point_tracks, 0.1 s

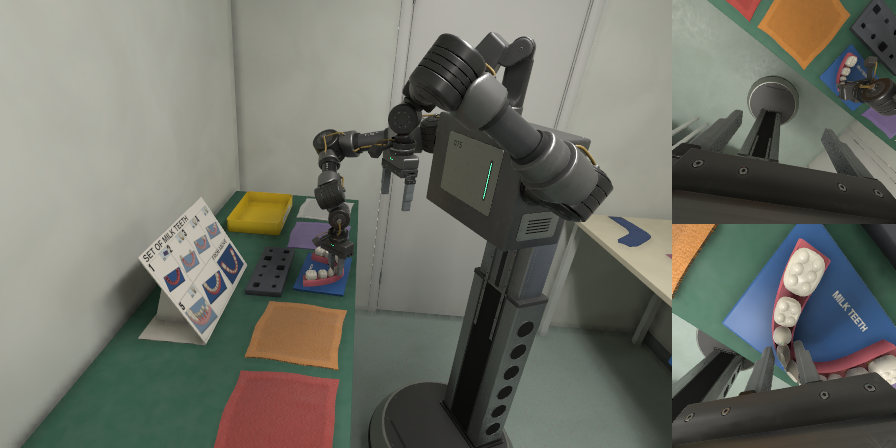R -1 160 1390, -6 90 42, -74 -32 59, 28. L 156 -70 1049, -6 90 43, -33 -42 85, 110. Base. Camera 1588, 6 -90 -43
0: (336.7, 238.4, 1.339)
1: (339.9, 271.5, 1.376)
2: (329.7, 266.1, 1.404)
10: (399.8, 152.2, 0.998)
11: (383.5, 188.2, 1.104)
12: (406.0, 206.0, 0.994)
base: (0.000, 0.000, 0.000)

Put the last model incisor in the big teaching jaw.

0: (336.9, 233.7, 1.332)
1: (340.2, 267.1, 1.368)
2: (329.9, 261.8, 1.397)
10: (399.8, 152.1, 0.998)
11: (383.5, 188.1, 1.104)
12: (406.0, 206.0, 0.994)
